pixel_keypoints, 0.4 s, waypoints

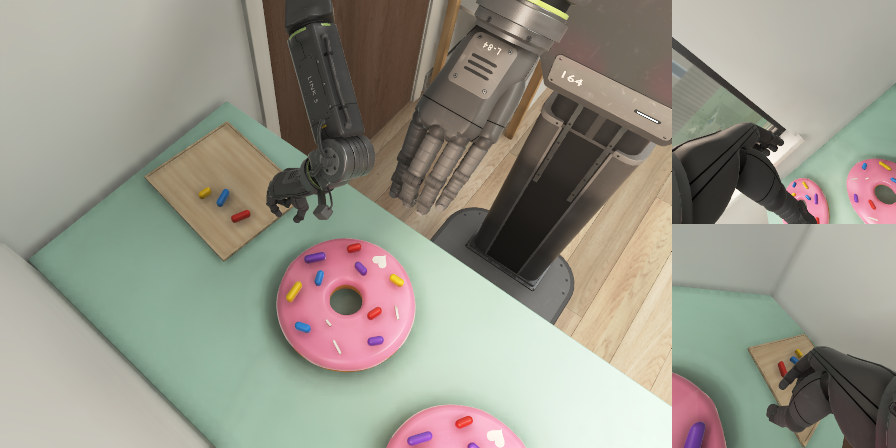R -88 -16 911, -4 58 81, -94 -29 16, 12, tips 13 22 104, 12 57 105, 6 36 62, -8 34 55, -18 34 49. L 88 -61 447, 0 49 87, 63 -67 38, 81, tips 13 10 103, 18 -89 104, 3 -90 105, -11 -90 102, -24 -88 86. Base. Camera 1683, 1 -49 -87

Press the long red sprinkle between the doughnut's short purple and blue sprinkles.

R415397554420472542410452552t500500500i500500500m500500500r500500500l500499501 L627236501 B500500500
